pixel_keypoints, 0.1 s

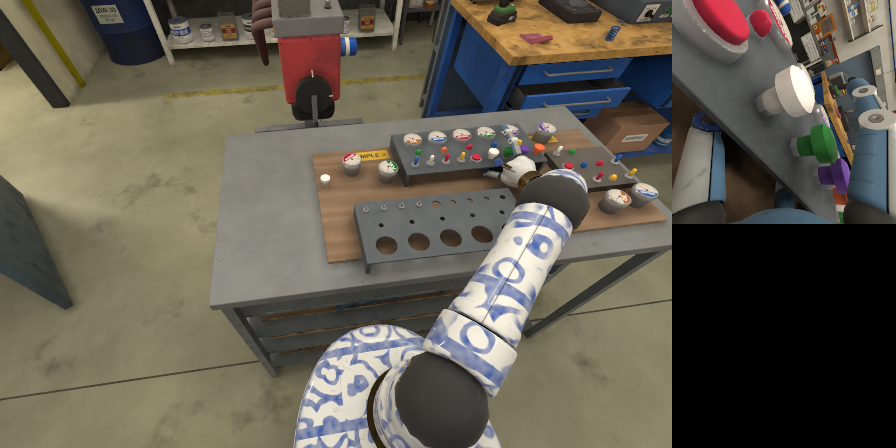R 486 -208 957, -16 -61 77, 83 -50 -22, 82, tips 0 -32 146, 71 41 146, -28 16 147. Base. Camera 1542, 0 -60 -80

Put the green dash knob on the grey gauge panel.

R679421507639408508672378505t500500500i500500500m500500500 B500500500
